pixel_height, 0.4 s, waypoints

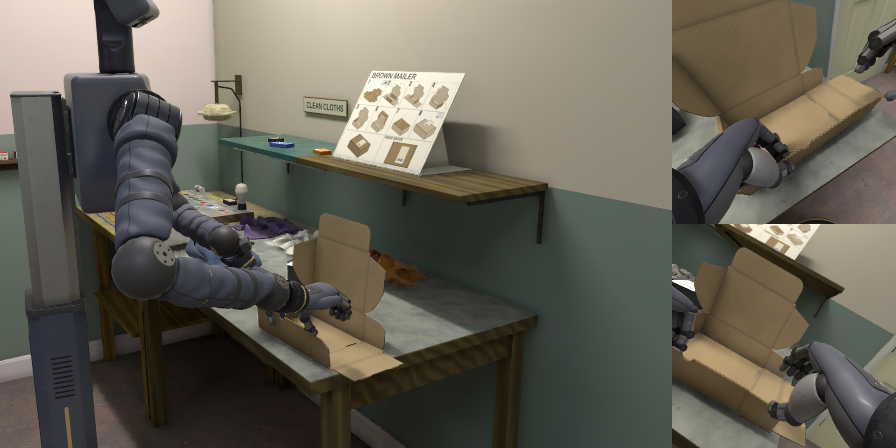R -25 548 1360, 19 88 44, 68 -44 59, 47, tips 15 16 124, 21 78 125, 4 78 125, -12 78 121, -28 80 109. L -143 603 1510, 11 91 -39, -90 -7 -42, 0, tips 16 -39 124, 19 -51 124, 5 -50 124, -12 -48 121, -28 -50 110. Base. Camera 651, 0 24 97, 100 0 0

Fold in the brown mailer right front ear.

R332332071499500496499t500499500i500500499m500500500r500500500 L274322039500500502500t504466482i501516492m500509495r500505498l500499500
